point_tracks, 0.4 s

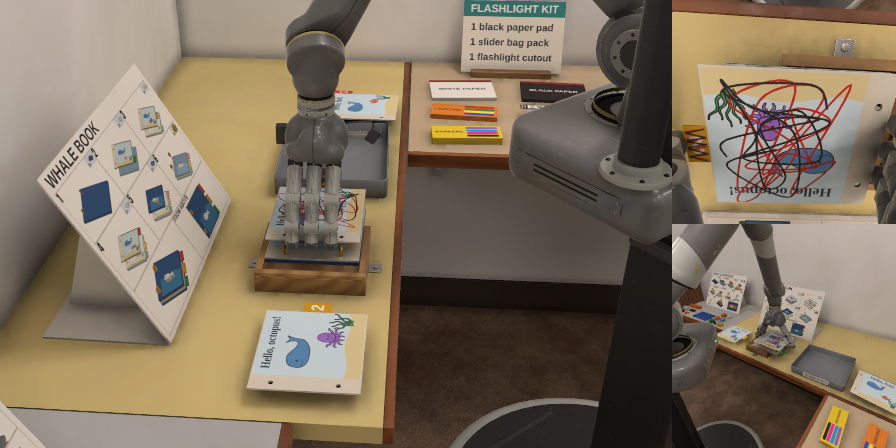R -29 -24 1456, 1 87 50, -9 50 -86, 152, tips 0 -107 167, 30 106 168, 0 106 168, -30 106 168. Base. Camera 804, -1 -85 -52
0: (316.0, 142.6, 1.396)
1: (322.6, 184.4, 1.530)
2: (311.7, 234.8, 1.382)
3: (0.000, -0.107, 0.167)
4: (0.030, 0.106, 0.168)
5: (0.000, 0.106, 0.168)
6: (-0.030, 0.106, 0.168)
base: (0.000, 0.000, 0.000)

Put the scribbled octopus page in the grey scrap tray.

0: (321.5, 113.7, 1.469)
1: (327.1, 156.0, 1.603)
2: (317.4, 200.9, 1.454)
3: (0.000, -0.098, 0.172)
4: (0.030, 0.103, 0.169)
5: (0.000, 0.101, 0.171)
6: (-0.030, 0.100, 0.171)
